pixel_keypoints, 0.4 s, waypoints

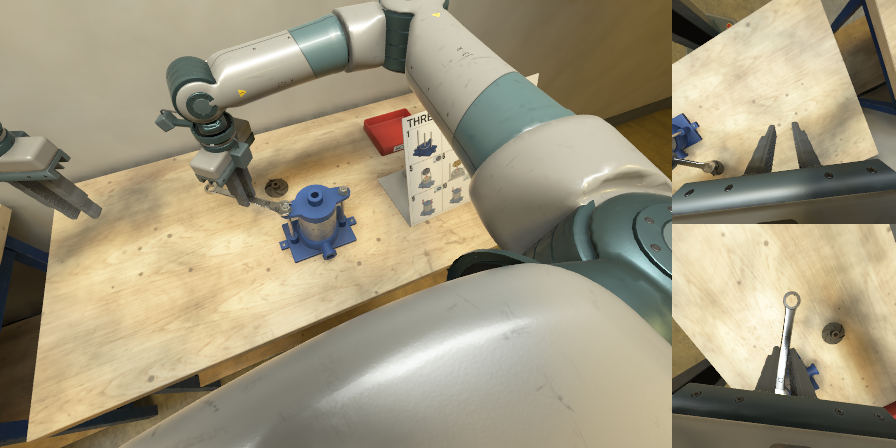R -203 -62 623, 0 51 86, 31 -82 48, 17. L -493 -26 536, 0 50 87, -100 4 -3, 30. Base. Head -28 60. Camera 689, 0 -50 -86

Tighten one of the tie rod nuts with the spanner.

R409379535419440539426433521 L188417499 B500500500 E500500
